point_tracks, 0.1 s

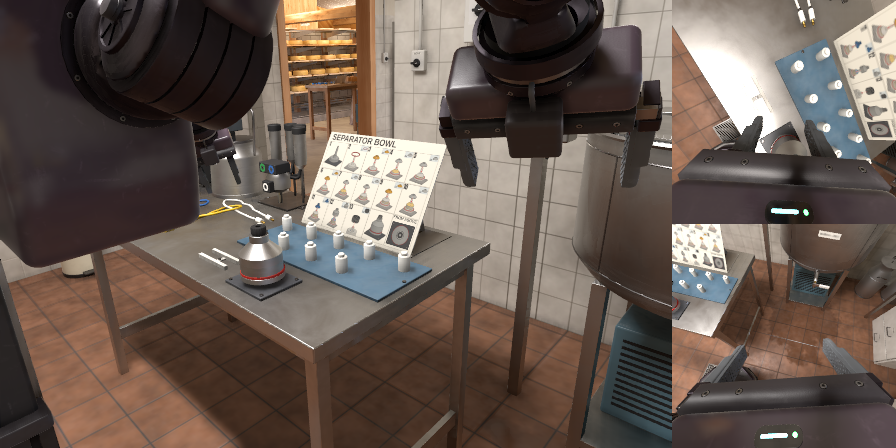R 173 -45 387, 39 48 79, 89 4 -46, 110. L -268 -97 1106, 18 75 64, 94 -32 11, 60. Base. Camera 1250, -4 -94 -34
0: (536.0, 59.5, 0.292)
1: (463.6, 169.5, 0.417)
2: (635.7, 167.8, 0.357)
10: (203.6, 138.2, 1.029)
11: (238.2, 176.7, 1.110)
12: (205.7, 187.2, 1.101)
base: (0.000, 0.000, 0.000)

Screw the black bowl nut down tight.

done
